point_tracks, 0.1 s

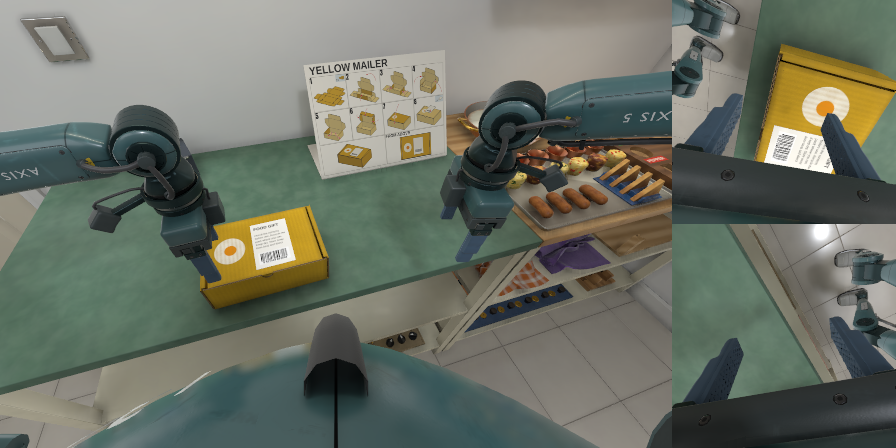R 204 15 474, 1 67 74, 1 74 -67, 84. L -206 50 458, 0 67 74, -33 -70 64, 76. Base. Head 0 48. Camera 524, 0 -67 -74
0: (481.5, 176.0, 0.385)
1: (446.1, 210.4, 0.509)
2: (464.1, 257.0, 0.439)
10: (180.0, 199.8, 0.369)
11: (209.2, 232.0, 0.489)
12: (211.6, 277.1, 0.428)
base: (0.000, 0.000, 0.000)
head: (0.000, 0.837)

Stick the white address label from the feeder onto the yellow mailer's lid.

0: (481.3, 175.8, 0.385)
1: (445.9, 210.2, 0.508)
2: (464.0, 256.8, 0.439)
10: (131.0, 211.3, 0.345)
11: (174.0, 242.6, 0.464)
12: (171.0, 291.8, 0.403)
head: (-0.001, 0.835)
